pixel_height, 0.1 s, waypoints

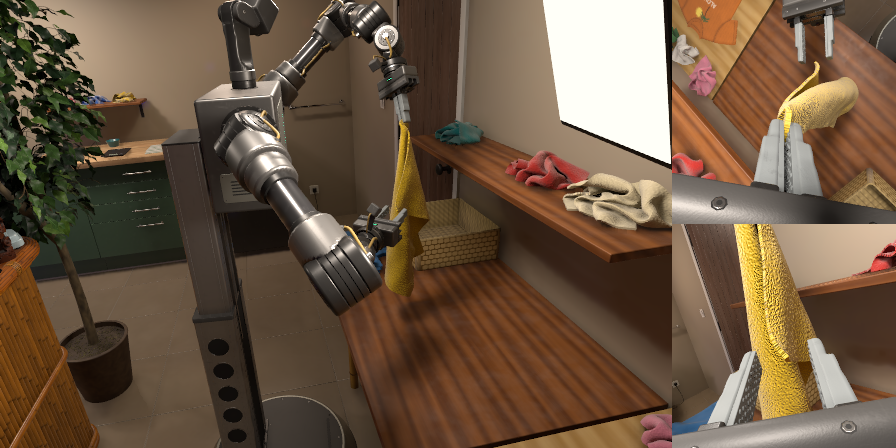R 125 432 1054, 54 -14 83, 84 1 -55, 41. L 166 212 1154, 13 88 -45, -55 44 71, 3. Base. Camera 822, -2 40 92, 100 6 0

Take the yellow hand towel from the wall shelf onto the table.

R398206394500499500500 L404118611499500501498 B500500500
